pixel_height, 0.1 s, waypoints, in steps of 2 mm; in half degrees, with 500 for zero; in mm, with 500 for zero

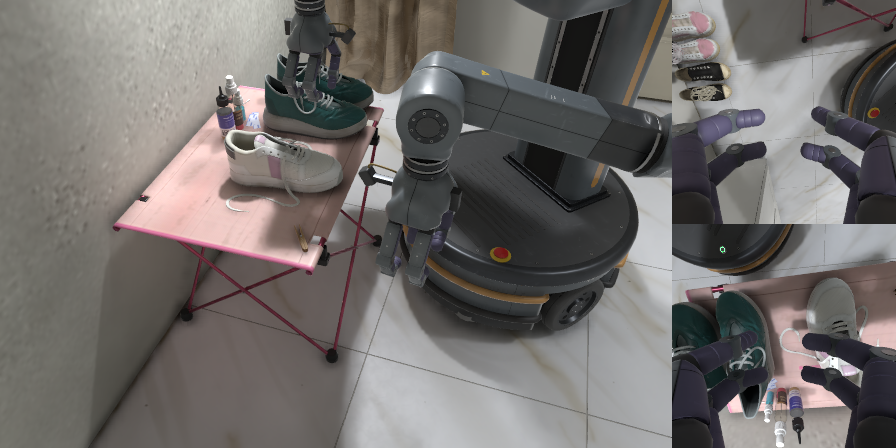R -60 616 1068, 0 100 0, -38 0 -92, 52, tips 22 -41 170, 22 30 157, -22 30 157, -22 -30 157. L 109 629 580, 1 100 0, 45 0 89, 54, tips 22 42 171, 22 -31 157, -22 -30 157, -22 30 157. Camera 1196, -2 69 73, 100 2 0

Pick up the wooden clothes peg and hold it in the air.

R311092290500517500488t500507488i500493499m500493499r500507499 L404253284500511501488t500493488i500507499m500506499r500494499
